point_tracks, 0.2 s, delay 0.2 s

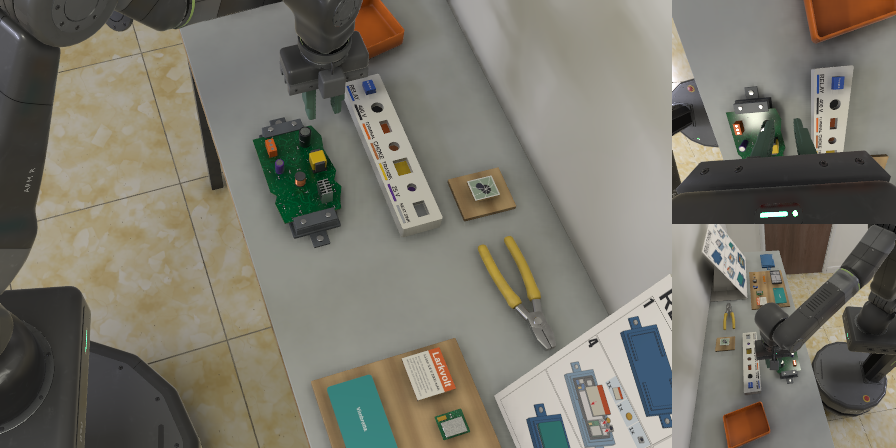R -18 -168 1262, -2 49 87, 95 -26 17, 27. Camera 1091, 3 -50 -87
0: (323.3, 50.0, 1.158)
1: (306.5, 109.3, 1.258)
2: (337.9, 101.5, 1.266)

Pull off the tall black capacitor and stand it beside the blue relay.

0: (304.3, 67.2, 1.150)
1: (288.6, 125.7, 1.251)
2: (320.3, 117.8, 1.259)
